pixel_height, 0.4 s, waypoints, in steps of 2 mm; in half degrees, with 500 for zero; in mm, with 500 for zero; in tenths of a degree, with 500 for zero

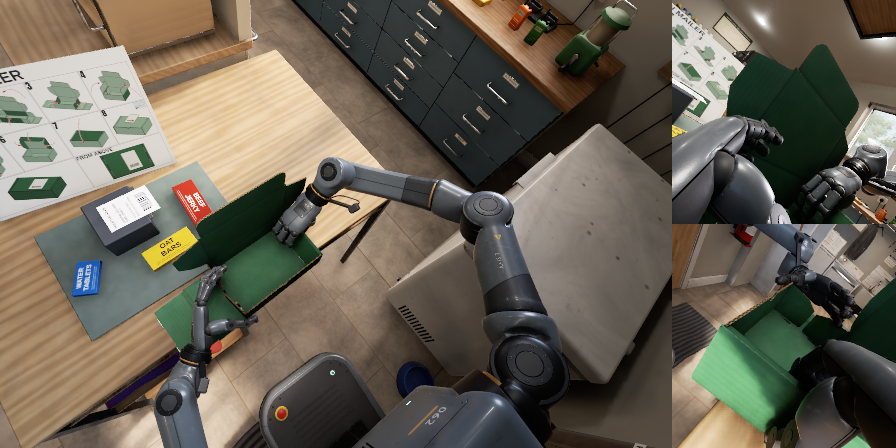R 50 819 331, -7 100 -7, -72 -10 -69, 24, tips 17 28 122, 25 69 124, 6 69 124, -15 70 121. L -74 760 156, 77 9 64, 58 33 -75, 96, tips 17 22 117, 30 -114 119, 6 -115 120, -19 -116 116. Base. Camera 1645, 18 89 41, 98 -20 0

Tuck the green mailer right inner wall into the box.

R296233413479496520482t500513497i499487497m500494498r500497499 L237293439497500496500t500500500i500500501m500500500r500501501 B500500500
